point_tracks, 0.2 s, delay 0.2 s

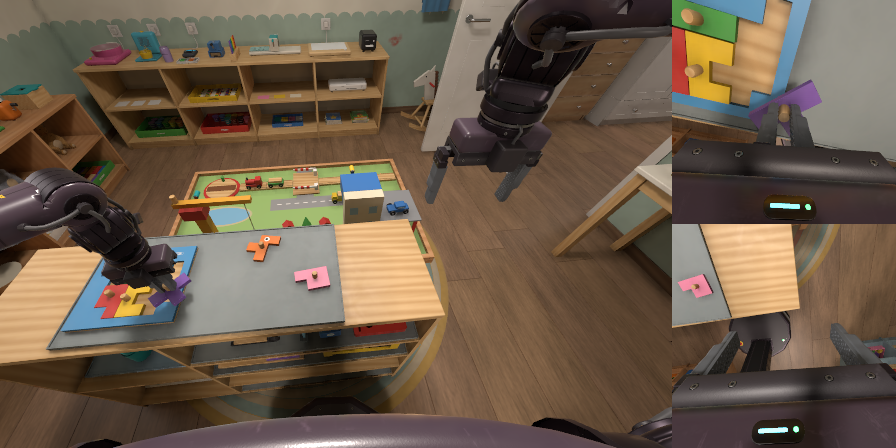R 217 -50 418, 1 65 76, 100 -3 2, 110. L -395 144 587, 1 65 76, 96 -20 17, 13. Base. Camera 623, -1 -65 -76
0: (501.6, 123.8, 0.327)
1: (426.9, 193.9, 0.416)
2: (504.6, 191.6, 0.419)
10: (133.6, 256.5, 0.496)
11: (172.9, 283.2, 0.590)
12: (157.5, 286.7, 0.584)
base: (0.000, 0.000, 0.000)

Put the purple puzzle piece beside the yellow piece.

0: (501.6, 123.8, 0.327)
1: (426.9, 193.9, 0.417)
2: (504.5, 191.6, 0.419)
10: (108.2, 255.8, 0.499)
11: (146.7, 285.8, 0.587)
12: (140.1, 283.1, 0.592)
